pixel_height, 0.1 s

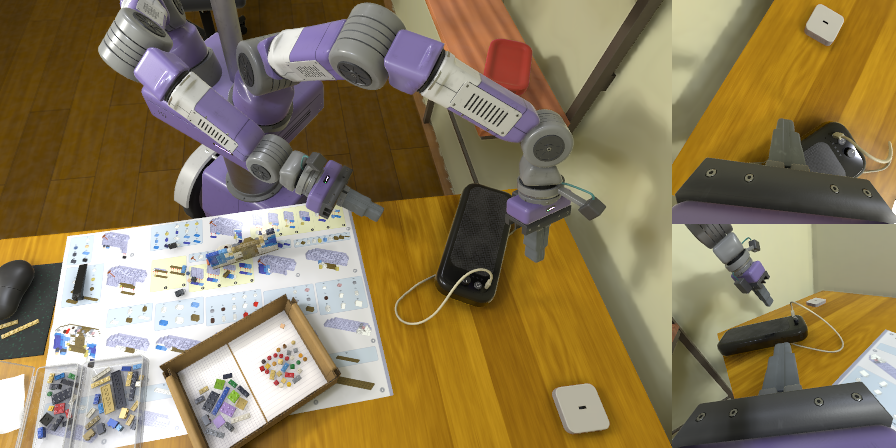R 79 675 437, 89 21 -40, -41 0 -91, 0. L 364 684 358, 20 89 -41, -90 0 -43, 0. Camera 782, 1 85 52, 100 -1 0

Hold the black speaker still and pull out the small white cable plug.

R374212106500500500501 L527258071500500500501
